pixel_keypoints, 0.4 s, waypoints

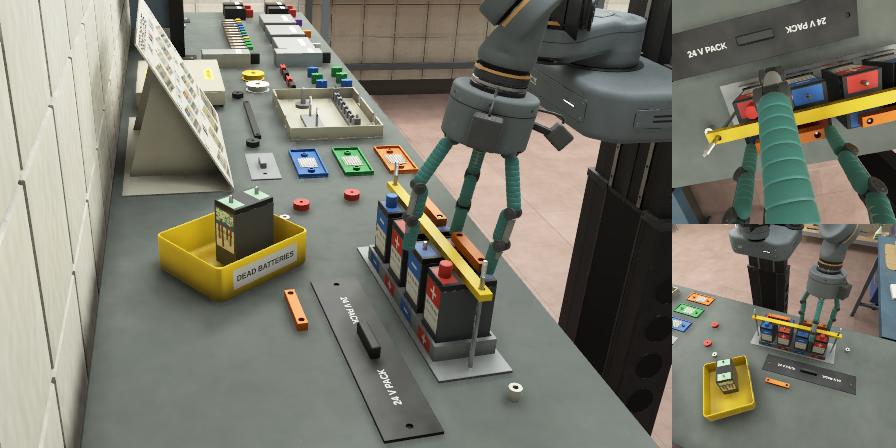R 142 26 939, -20 89 40, -70 -42 58, 97. Camera 561, 4 -89 -45

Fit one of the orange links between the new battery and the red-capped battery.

R641400501656572498574501505
